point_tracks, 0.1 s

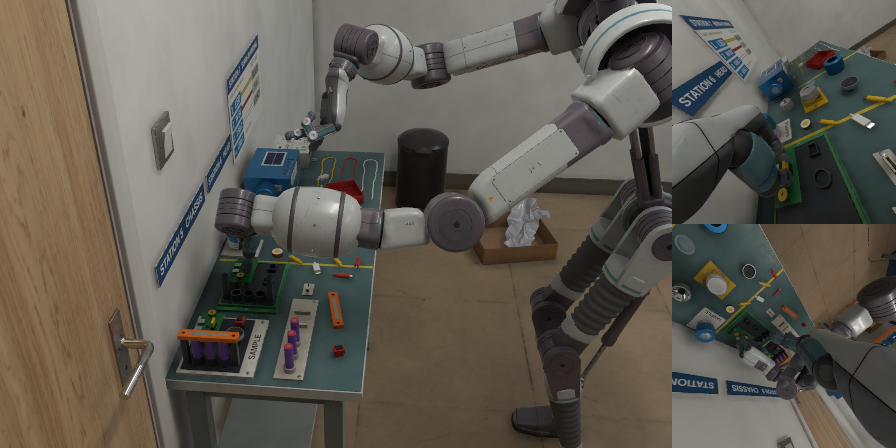R -102 -215 1594, -88 41 -23, 44 90 -6, 0, tips 81 107 104, 24 71 157, 8 54 93. L -206 85 1679, -6 81 59, 9 59 -80, 5, tips 18 -38 153, 24 -70 155, 9 -56 79. Base. Camera 1807, -1 -85 -52
0: (336.8, 107.4, 1.621)
1: (288.0, 123.5, 1.594)
2: (291.8, 131.4, 1.593)
3: (0.081, 0.107, 0.104)
4: (0.024, 0.071, 0.157)
5: (0.008, 0.054, 0.093)
10: (247.2, 217.9, 1.608)
11: (248.0, 262.1, 1.669)
12: (248.0, 255.6, 1.689)
13: (0.018, -0.038, 0.153)
14: (0.024, -0.070, 0.155)
15: (0.009, -0.056, 0.079)
base: (0.000, 0.000, 0.000)

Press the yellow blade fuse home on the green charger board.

0: (331.8, 129.0, 1.619)
1: (283.8, 150.6, 1.613)
2: (287.8, 157.3, 1.606)
3: (0.034, 0.050, 0.096)
4: (0.023, 0.066, 0.155)
5: (0.008, 0.054, 0.094)
10: (247.2, 218.8, 1.609)
11: (248.1, 262.3, 1.672)
12: (248.2, 257.0, 1.688)
13: (0.025, -0.072, 0.140)
14: (0.031, -0.037, 0.138)
